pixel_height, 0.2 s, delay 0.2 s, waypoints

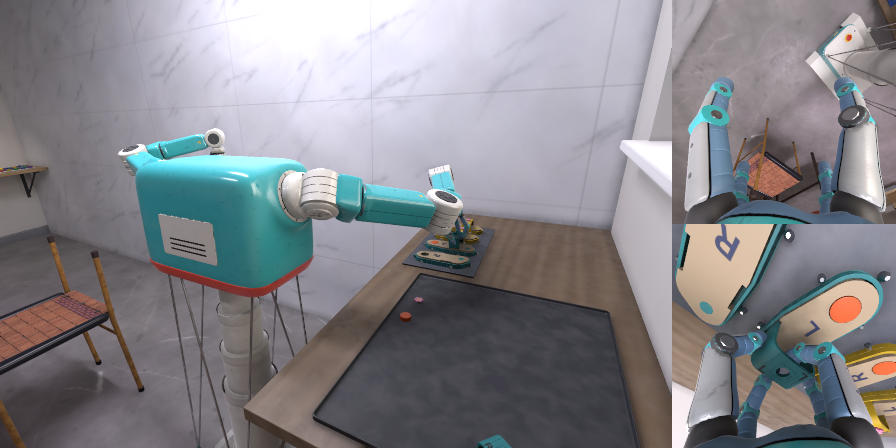R 385 453 1107, 24 96 -13, 51 -1 86, 54, tips 0 -33 123, 8 0 114, 0 34 123, -16 0 119. L -465 321 1364, 0 100 0, 87 0 -50, 126, tips 0 73 123, 73 0 123, 0 -73 123, -73 0 123. Base. Camera 509, -2 33 94, 100 5 0

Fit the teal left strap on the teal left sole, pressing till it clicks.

R454238052501500503486t501521493i502500502m506472489r500501500 L222192187 B500500500
